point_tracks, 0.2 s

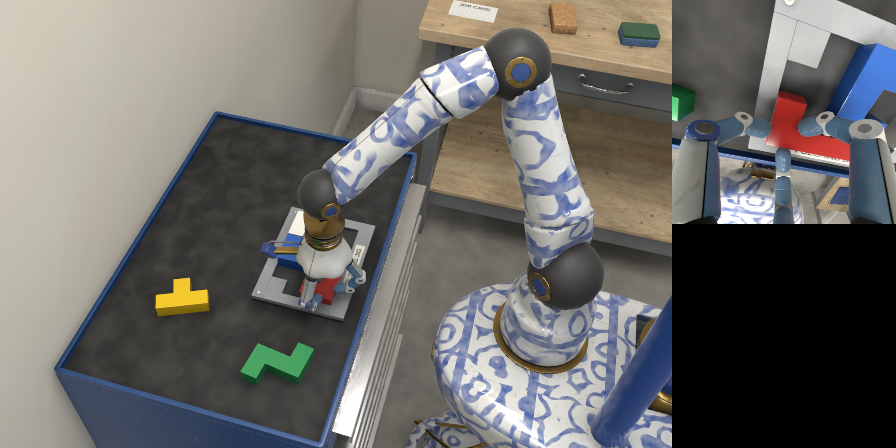R -19 117 1257, 0 64 77, 51 -66 55, 33, tips 0 -24 132, 22 13 133, -20 11 133. Base. Camera 1053, 1 -66 -75
0: (323.1, 248.0, 1.165)
1: (316.0, 301.0, 1.242)
2: (331.6, 279.4, 1.271)
3: (0.000, -0.024, 0.132)
4: (0.022, 0.013, 0.133)
5: (-0.020, 0.011, 0.133)
base: (0.000, 0.000, 0.000)

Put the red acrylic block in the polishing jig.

0: (323.0, 248.0, 1.165)
1: (318.2, 297.9, 1.246)
2: (329.4, 282.4, 1.267)
3: (0.000, -0.017, 0.129)
4: (0.011, 0.006, 0.126)
5: (-0.009, 0.007, 0.127)
